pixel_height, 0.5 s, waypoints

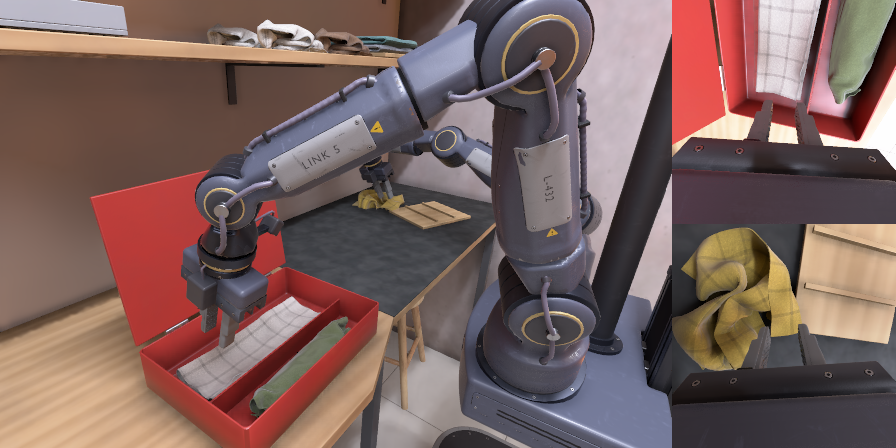R 185 406 1285, 40 91 13, 67 -19 -72, 34. L -158 343 438, -21 97 15, 80 26 -54, 27. Base. Camera 471, 1 38 93, 100 -2 0

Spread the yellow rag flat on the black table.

R384197050503510499494 L217329127 B500500500
